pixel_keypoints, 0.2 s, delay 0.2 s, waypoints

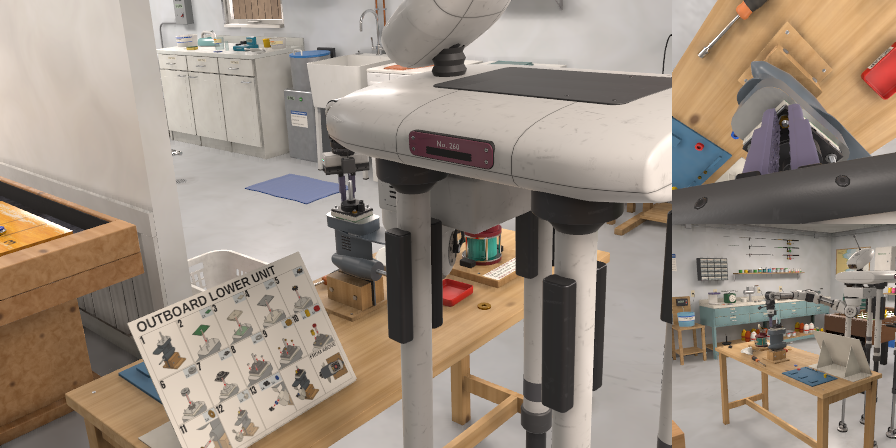R 31 -65 1933, 7 94 33, 98 -13 16, 10. Base. Camera 858, -7 -94 -33

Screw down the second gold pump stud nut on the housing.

R508392500508460501516459500 B500500500
